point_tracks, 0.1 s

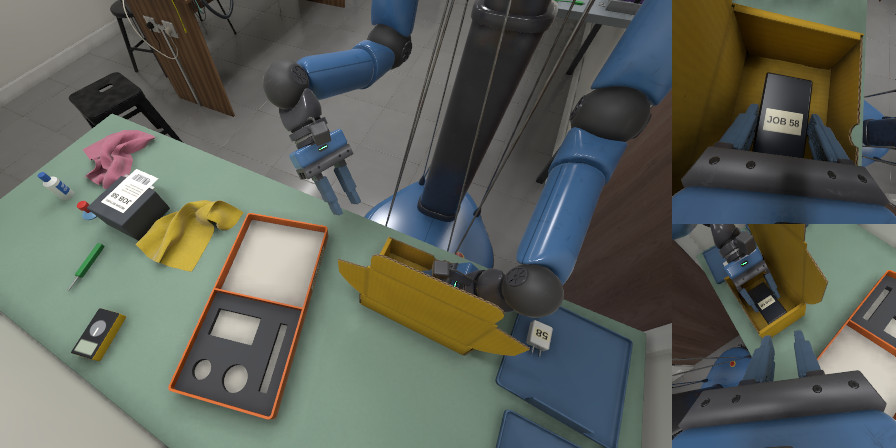R 16 -39 583, 44 85 29, -81 51 -27, 30. L 175 140 643, -47 20 86, 48 -76 44, 69. Base. Camera 650, -6 -53 -85
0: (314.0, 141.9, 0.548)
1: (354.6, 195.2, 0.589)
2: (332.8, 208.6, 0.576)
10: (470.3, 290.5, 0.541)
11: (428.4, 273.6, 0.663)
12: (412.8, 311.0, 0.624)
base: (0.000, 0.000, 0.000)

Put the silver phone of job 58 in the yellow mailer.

0: (314.0, 141.9, 0.548)
1: (354.5, 195.2, 0.590)
2: (332.7, 208.6, 0.576)
10: (470.3, 290.2, 0.541)
11: (429.2, 271.4, 0.666)
12: (411.9, 312.9, 0.622)
